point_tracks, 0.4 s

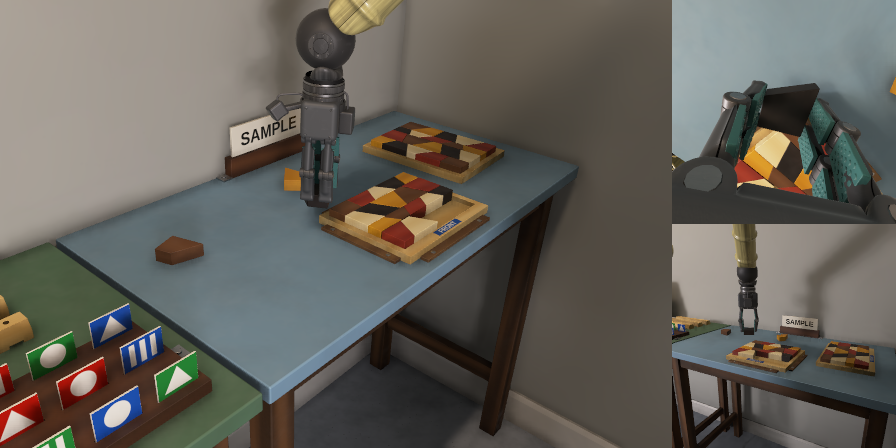R -27 -67 1035, -5 87 48, 15 -47 87, 45. Camera 530, 4 -87 -48
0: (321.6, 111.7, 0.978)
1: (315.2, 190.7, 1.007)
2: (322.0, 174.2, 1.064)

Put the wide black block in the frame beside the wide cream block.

0: (400.6, 115.4, 0.996)
1: (404.2, 191.6, 1.032)
2: (384.7, 177.6, 1.076)
